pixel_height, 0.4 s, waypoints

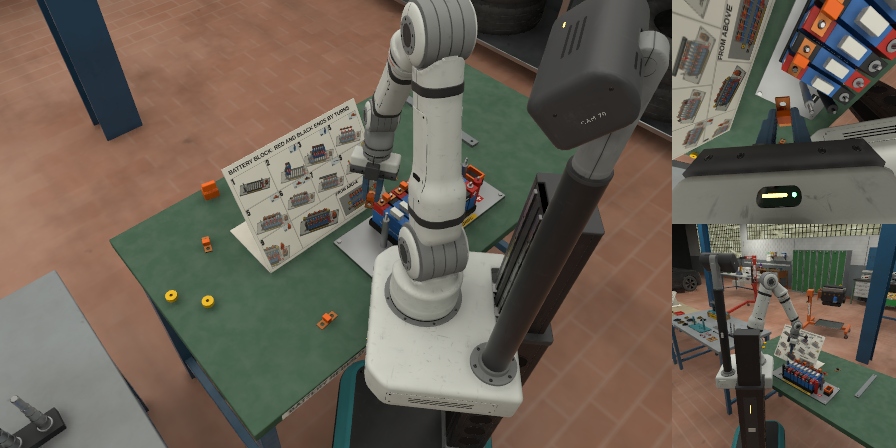R 79 940 891, -7 99 -14, 96 3 -27, 19. Base. Camera 1117, -1 76 65, 100 1 0

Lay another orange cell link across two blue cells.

R416193189495553501491 B500500500
